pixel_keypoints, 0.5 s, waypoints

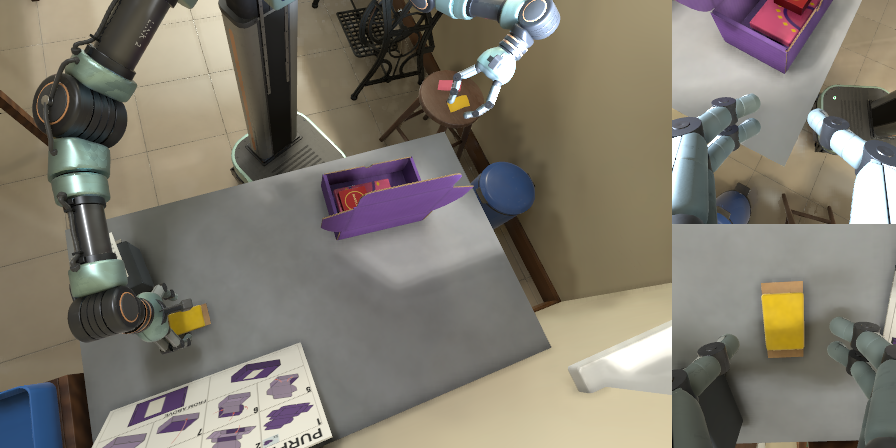R -338 200 757, 2 28 96, 33 90 -27, 76, tips 0 -48 145, 12 46 146, -12 46 147. L 318 -300 905, -56 66 50, -69 -71 17, 40, tips 0 29 146, 12 -28 146, -12 -28 146. Base. Camera 895, 11 -33 -94

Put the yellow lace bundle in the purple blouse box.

R321640571343613558352671562t500502500i500498500m500498500 L660260500614310501633336499t500500500i500500500m500500500 B500500500
